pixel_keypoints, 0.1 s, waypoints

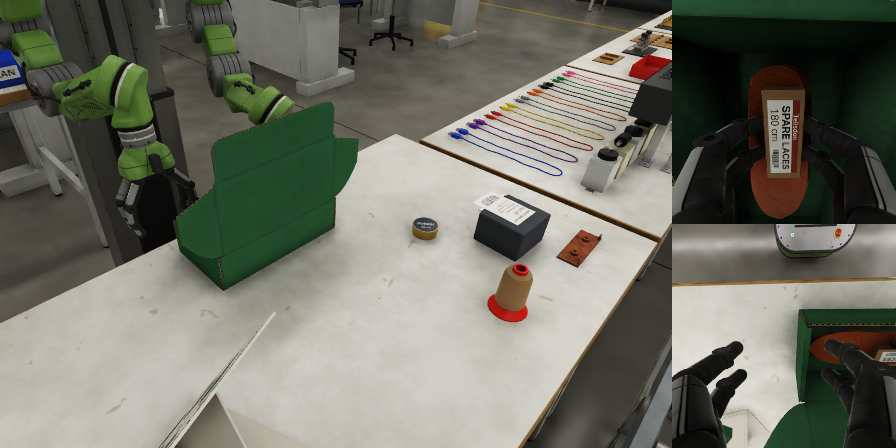R -335 -16 905, 9 87 49, 70 -41 59, 90, tips 18 -53 147, 18 53 147, -18 53 147, -18 -54 147. L -130 -18 1057, -2 80 60, 70 44 -56, 35, tips 19 25 146, 18 -26 146, -18 -26 146, -18 26 146. Base. Camera 663, 3 -80 -60

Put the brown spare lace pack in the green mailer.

R309400500300505498354470501t500500499i500500500m500500500r500500500 L439420502448495506437482498t500501500i500501500m500501500r500499500 B500500500
